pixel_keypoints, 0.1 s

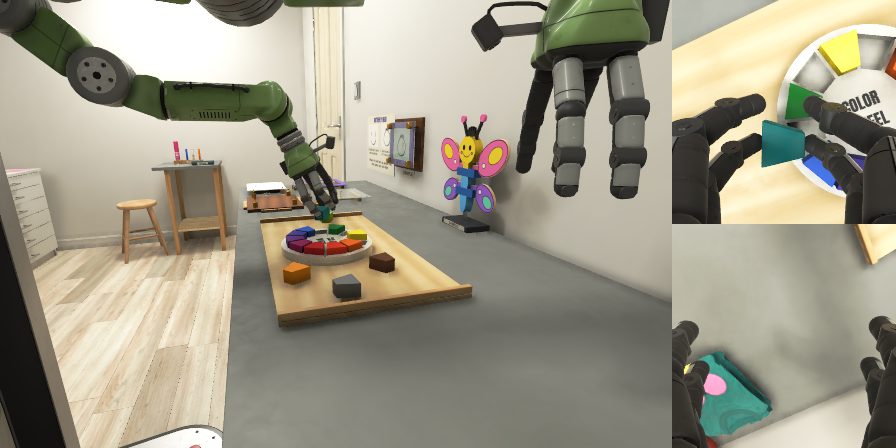R 213 -52 322, 2 96 26, 28 -26 92, 126, tips 18 -74 147, 18 74 147, -18 74 147, -18 -74 147. L -24 -45 806, 46 84 27, -14 37 -92, 28, tips 18 22 146, 18 -22 146, -18 -24 147, -18 24 147. Base. Camera 258, -2 -96 -27

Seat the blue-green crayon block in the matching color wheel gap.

R747205500m500500500r500500500 L463407466489480485487468493t500500500i500500500m500508497r500491497 B500500500
